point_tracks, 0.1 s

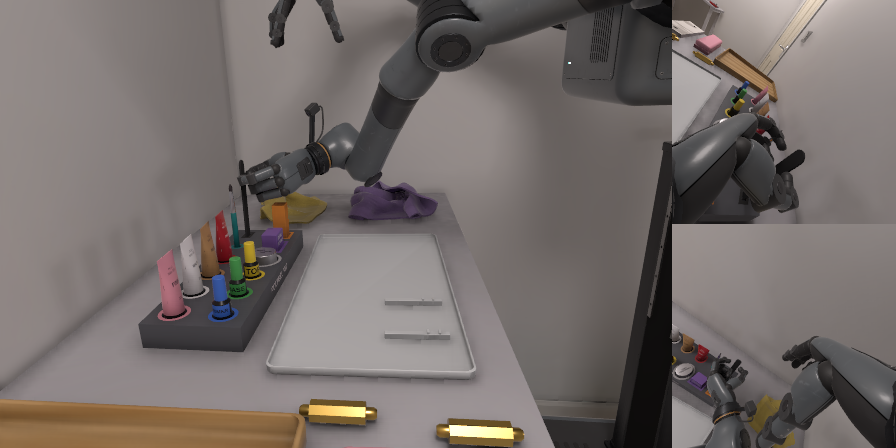R -54 -348 861, 4 95 31, -99 0 14, 96, tips 17 -13 122, 29 106 123, 6 107 125, -18 107 121. L -176 -83 871, -96 23 17, 5 -45 89, 18, tips 17 -22 108, 26 -70 109, 6 -44 75, -13 -40 67. Camera 1108, -4 -95 -31
0: (301.9, -36.1, 0.824)
1: (336.8, 34.4, 0.853)
2: (275.8, 37.8, 0.869)
3: (0.017, -0.013, 0.122)
4: (0.029, 0.106, 0.123)
5: (0.006, 0.107, 0.125)
6: (-0.018, 0.107, 0.121)
10: (301.6, 162.7, 0.851)
11: (243.8, 175.4, 0.888)
12: (239.2, 182.8, 0.854)
13: (0.017, -0.022, 0.108)
14: (0.026, -0.070, 0.109)
15: (0.006, -0.044, 0.075)
16: (-0.013, -0.040, 0.067)

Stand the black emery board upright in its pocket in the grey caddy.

10: (302.6, 162.8, 0.851)
11: (244.7, 175.4, 0.888)
12: (240.1, 182.9, 0.854)
16: (-0.013, -0.041, 0.066)
